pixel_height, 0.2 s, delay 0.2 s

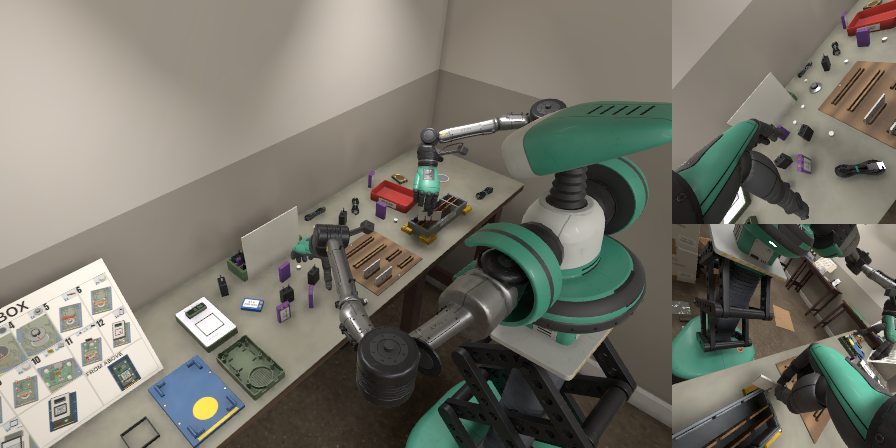R 283 859 1149, 0 100 -7, -12 -7 -99, 0, tips 15 41 123, 17 54 125, 7 45 63, -10 43 55, -22 42 51. L -48 821 850, 0 100 0, 46 0 -89, 96, tips 15 12 123, 21 -106 124, 4 -106 125, -13 -107 122, -28 -104 102. Base. Camera 964, 0 62 78, 100 0 0

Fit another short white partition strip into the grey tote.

R439195110496565502500t501512496i502489496m500500500r500499500l500500500 L317269143 B500500500
